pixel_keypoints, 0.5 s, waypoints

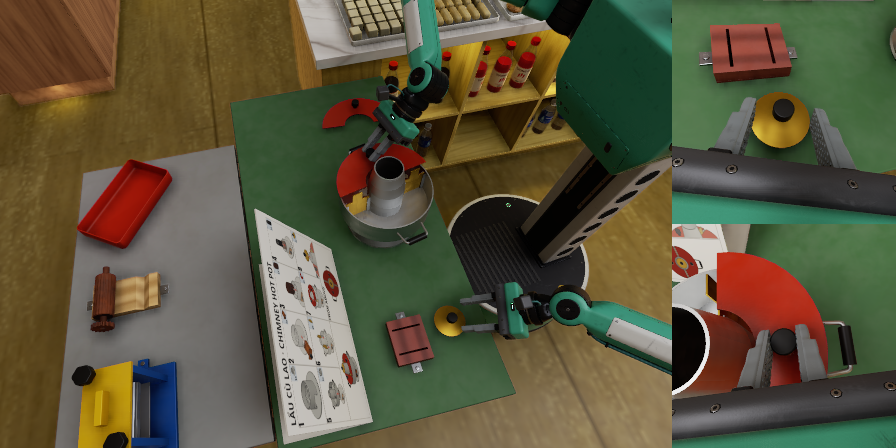R 87 -178 992, -57 65 51, -48 -76 44, 23. L 300 208 909, -80 23 56, 9 -87 49, 52. Base. Camera 970, -2 -49 -87

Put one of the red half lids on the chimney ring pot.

R565335502535396507531387497 L684625501 B500500500
